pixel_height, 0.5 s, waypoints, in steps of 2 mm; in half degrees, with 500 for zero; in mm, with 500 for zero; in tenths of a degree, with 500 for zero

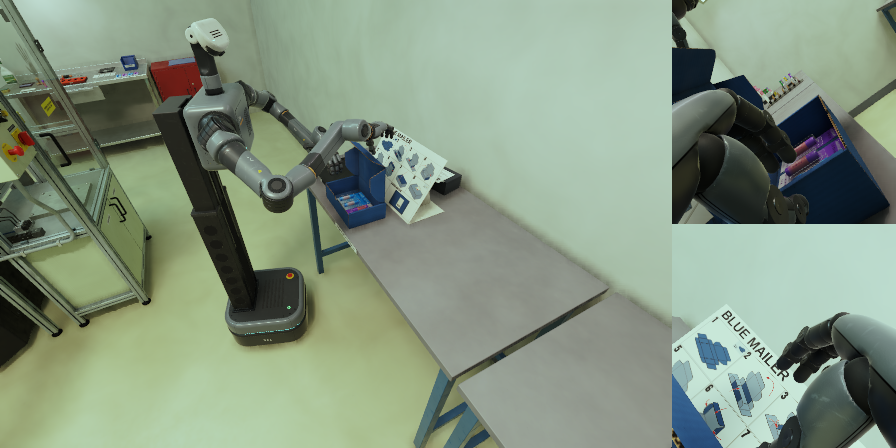R 144 546 1146, 28 89 37, 54 -46 70, 70, tips 17 4 124, 28 90 125, 6 90 125, -16 90 121. L -55 750 1283, 20 85 -48, -35 52 78, 30, tips 17 -25 123, 26 -70 124, 6 -73 124, -15 -73 121. Base. Camera 1737, -3 64 77, 100 5 0

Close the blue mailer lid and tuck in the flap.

R378142595500500500499t500500500i500499500m500500500r500500500 L335177479499503499506t500504500i500497501m500500501r500500500 B500500500
